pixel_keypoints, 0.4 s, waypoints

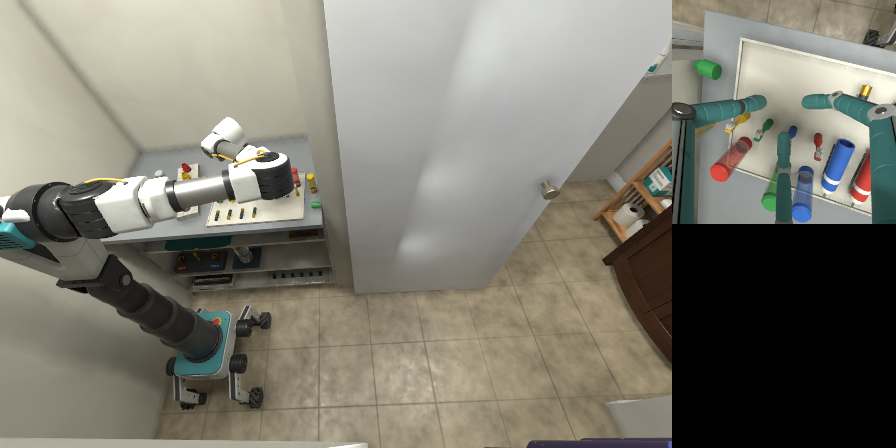R -263 -134 1212, 31 58 76, -91 -5 41, 43, tips 0 -28 200, 24 14 199, -24 14 199. Base. Camera 998, -9 -58 -81

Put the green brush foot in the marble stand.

R463434526481467519470461527t500500500i500500500m499500500 B500500500
